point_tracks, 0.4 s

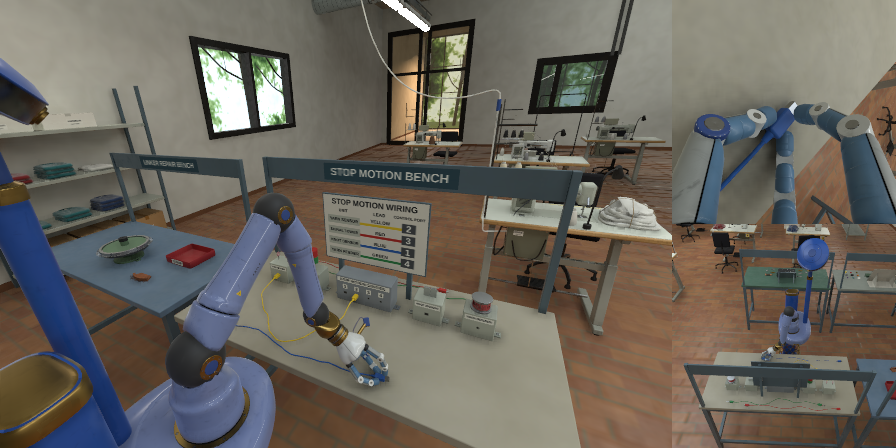R 121 430 861, 71 70 6, 6 2 -100, 20, tips 0 -17 146, 17 10 147, -16 10 146. Base. Camera 1604, -5 -93 -37
0: (347.8, 344.3, 0.854)
1: (375.9, 369.2, 0.881)
2: (378.7, 376.5, 0.841)
3: (0.000, -0.017, 0.146)
4: (0.017, 0.010, 0.147)
5: (-0.016, 0.010, 0.146)
base: (0.000, 0.000, 0.000)

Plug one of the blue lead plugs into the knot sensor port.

0: (348.0, 344.9, 0.854)
1: (376.6, 371.5, 0.872)
2: (378.2, 375.5, 0.849)
3: (0.000, 0.004, 0.133)
4: (-0.008, -0.005, 0.131)
5: (0.012, -0.008, 0.126)
